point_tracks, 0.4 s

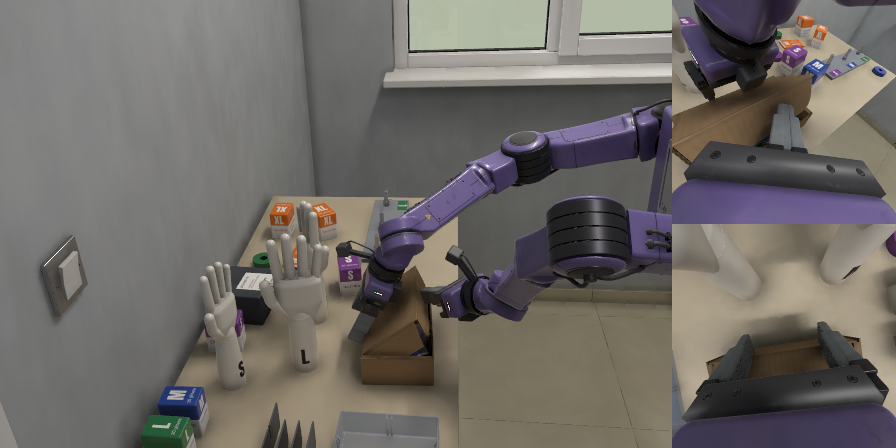R 45 193 1389, -37 80 48, 10 -48 87, 90. L 182 139 1348, -53 9 84, 77 -36 52, 0. Base. Camera 896, -6 -88 -47
0: (381.1, 273.4, 1.331)
1: (355.3, 335.8, 1.341)
2: (359.1, 303.0, 1.437)
10: (470.8, 294.4, 1.247)
11: (431.7, 292.2, 1.354)
12: (424.5, 296.4, 1.343)
base: (0.000, 0.000, 0.000)

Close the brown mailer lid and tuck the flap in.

0: (392.1, 278.4, 1.334)
1: (356.0, 335.7, 1.341)
2: (359.9, 302.9, 1.436)
10: (474.7, 304.9, 1.257)
11: (435.5, 302.2, 1.363)
12: (428.4, 306.4, 1.353)
